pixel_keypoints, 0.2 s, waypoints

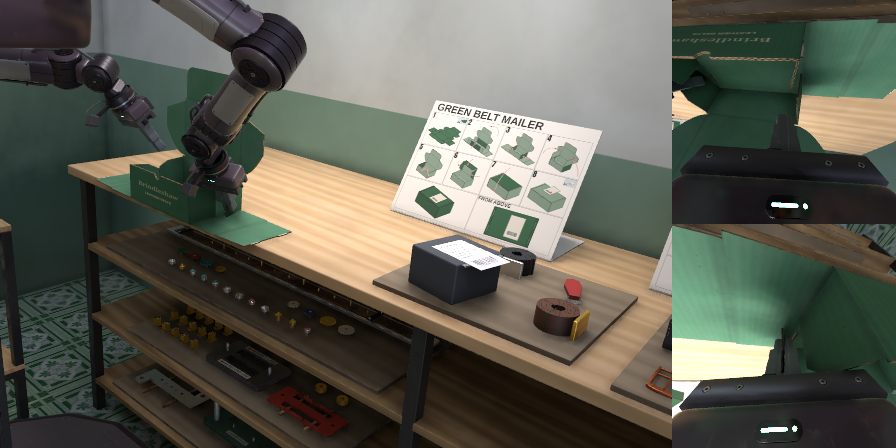R -240 -43 1431, 13 62 78, -93 -20 31, 2. L -422 -189 1517, 46 69 56, -63 -19 75, 0. Base. Camera 1282, 8 -94 -33

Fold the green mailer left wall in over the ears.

R378420500397474501390472500 L266327487303381490307379491 B500500500
